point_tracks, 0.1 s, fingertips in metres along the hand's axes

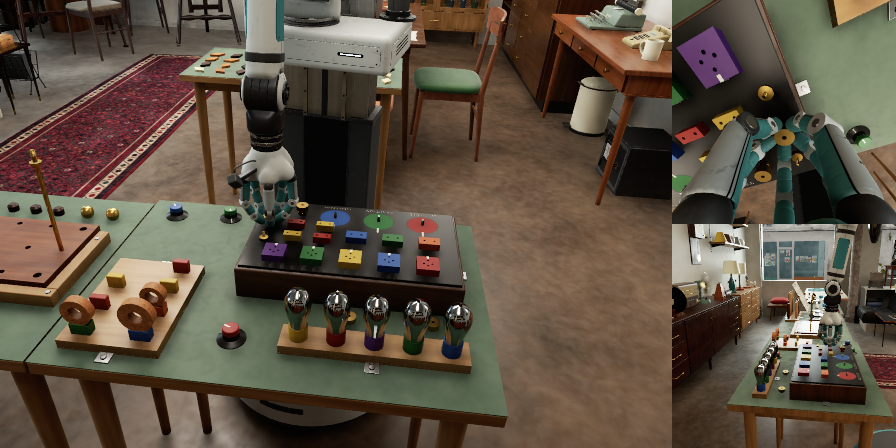R -132 -18 1049, -3 85 53, -11 -53 84, 19, tips 0 -17 147, 17 -6 147, 11 14 147, -10 14 147, -16 -5 146. Base. Camera 633, 3 -85 -53
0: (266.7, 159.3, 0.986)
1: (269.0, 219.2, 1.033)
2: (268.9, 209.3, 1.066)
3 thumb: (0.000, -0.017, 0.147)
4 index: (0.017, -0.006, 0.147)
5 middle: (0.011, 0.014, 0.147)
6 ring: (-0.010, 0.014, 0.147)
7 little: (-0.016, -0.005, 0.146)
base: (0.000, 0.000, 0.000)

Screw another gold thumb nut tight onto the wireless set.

0: (266.7, 159.2, 0.986)
1: (269.2, 217.4, 1.038)
2: (268.7, 210.7, 1.060)
3 thumb: (0.000, -0.018, 0.147)
5 middle: (0.011, 0.015, 0.147)
6 ring: (-0.009, 0.015, 0.147)
7 little: (-0.017, -0.005, 0.146)
